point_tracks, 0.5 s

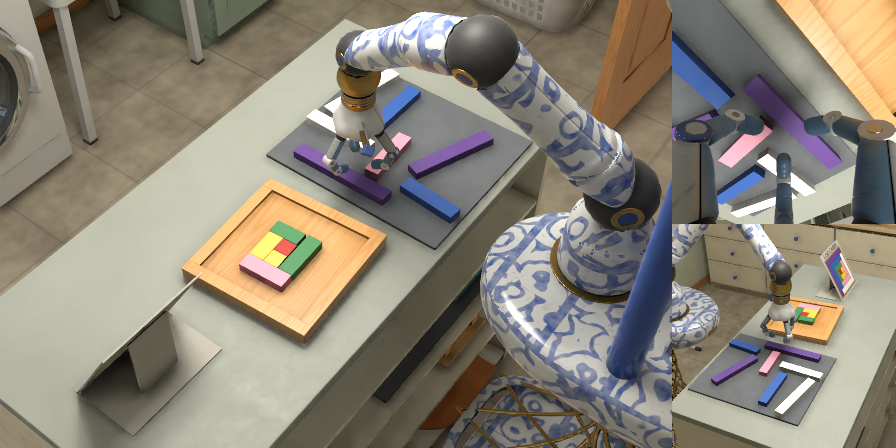R 40 -111 1756, 1 66 75, -94 -26 24, 48, tips 0 -32 133, 28 16 133, -27 16 133. Base. Camera 1315, -1 -66 -75
0: (357.4, 112.4, 1.666)
1: (374.9, 166.2, 1.748)
2: (339.6, 157.2, 1.764)
3: (0.000, -0.032, 0.133)
4: (0.028, 0.016, 0.133)
5: (-0.027, 0.016, 0.133)
base: (0.000, 0.000, 0.000)

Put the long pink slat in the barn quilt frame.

0: (386.0, 92.1, 1.727)
1: (399.3, 148.1, 1.803)
2: (369.3, 133.9, 1.830)
